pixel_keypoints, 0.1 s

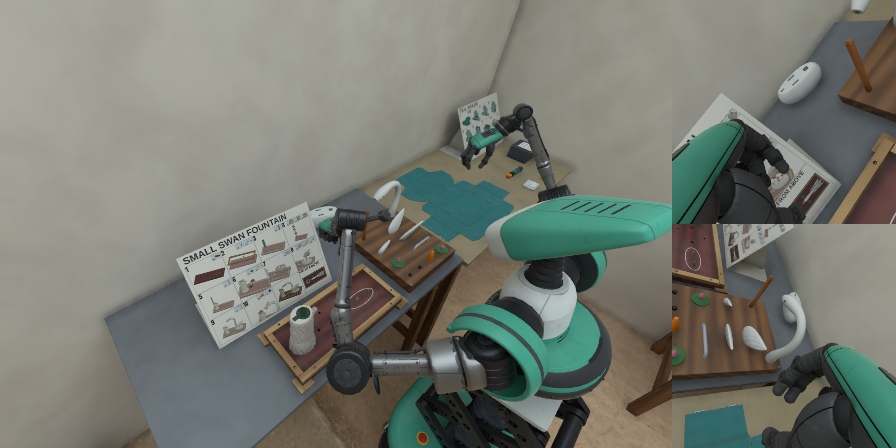R 506 -215 1180, -3 74 67, -100 1 -6, 31, tips 15 23 125, 23 69 125, 6 70 125, -10 40 66, -21 39 60. L 6 65 962, -5 75 66, 32 64 -70, 19, tips 15 -24 125, 15 -72 126, 6 -43 74, -10 -40 66, -22 -39 60. Base. Camera 889, 4 -74 -67

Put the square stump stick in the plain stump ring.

R648366500642411500631411500t500500500i500500500m500500500r500500500l500500500 L511468538510518540507509532t500500499i500502500m500500500r500500499l500500500 B500500500
